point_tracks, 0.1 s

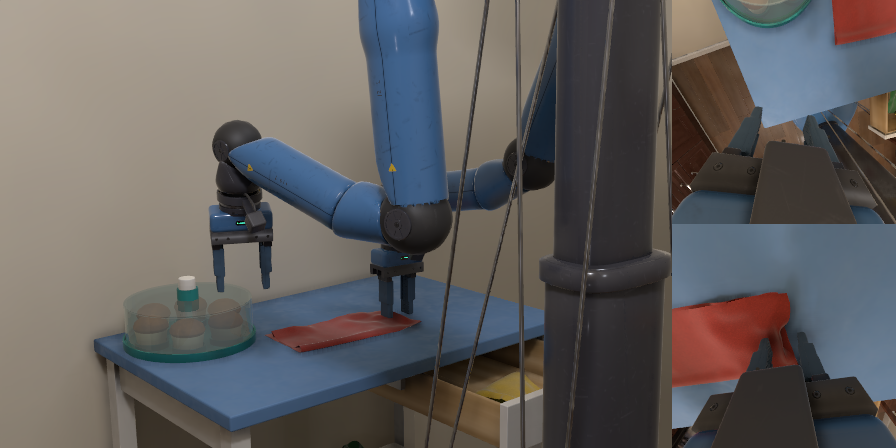R 120 167 1946, 1 98 19, 84 -11 52, 38. L -147 89 1567, 0 93 37, 99 -6 16, 60. Base. Camera 1401, -3 -98 -20
0: (396.0, 248.2, 1.923)
1: (383.9, 310.2, 1.931)
2: (408.0, 305.5, 1.961)
10: (239.2, 208.5, 1.523)
11: (267.3, 277.6, 1.573)
12: (216.5, 281.3, 1.560)
base: (0.000, 0.000, 0.000)

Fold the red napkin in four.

0: (395.7, 244.5, 1.922)
1: (383.4, 306.5, 1.928)
2: (407.6, 302.1, 1.959)
10: (239.1, 208.4, 1.523)
11: (267.2, 277.5, 1.573)
12: (216.4, 281.2, 1.560)
